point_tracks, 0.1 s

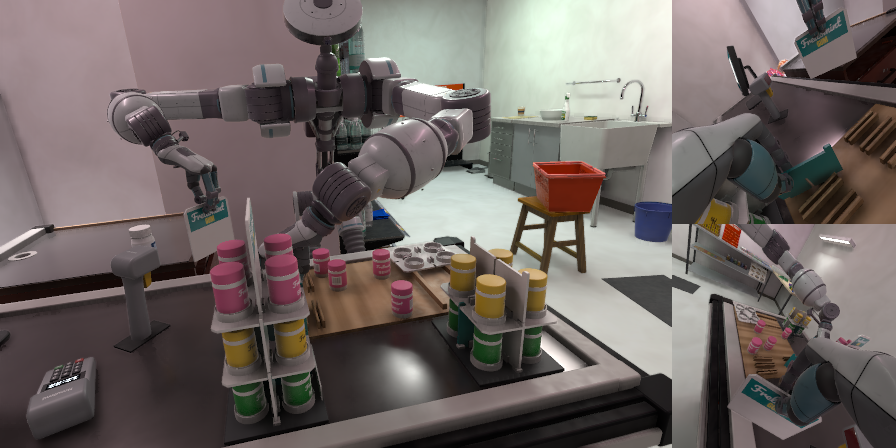R -343 -50 1008, 15 95 28, 87 1 -50, 0, tips 21 48 153, 30 67 154, 7 67 154. L -106 142 787, -1 95 32, 100 2 -4, 1, tips 21 -46 153, 30 -66 154, 6 -68 154. Camera 469, -7 -95 -31
0: (194.9, 159.4, 0.975)
1: (203.6, 204.3, 1.013)
2: (208.9, 204.2, 1.003)
3: (0.021, 0.048, 0.153)
4: (0.030, 0.067, 0.154)
5: (0.007, 0.067, 0.154)
10: (281.8, 237.3, 0.748)
11: (288.9, 291.4, 0.786)
12: (279.0, 291.1, 0.787)
13: (0.021, -0.046, 0.153)
14: (0.030, -0.066, 0.154)
15: (0.006, -0.068, 0.154)

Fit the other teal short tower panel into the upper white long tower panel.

0: (194.9, 159.2, 0.974)
1: (203.6, 204.2, 1.013)
2: (208.9, 204.1, 1.003)
3: (0.023, 0.063, 0.148)
4: (0.029, 0.056, 0.150)
5: (0.007, 0.062, 0.151)
10: (281.4, 234.4, 0.746)
11: (288.4, 288.8, 0.784)
12: (278.8, 288.5, 0.785)
13: (0.022, -0.057, 0.150)
14: (0.029, -0.059, 0.152)
15: (0.006, -0.065, 0.153)
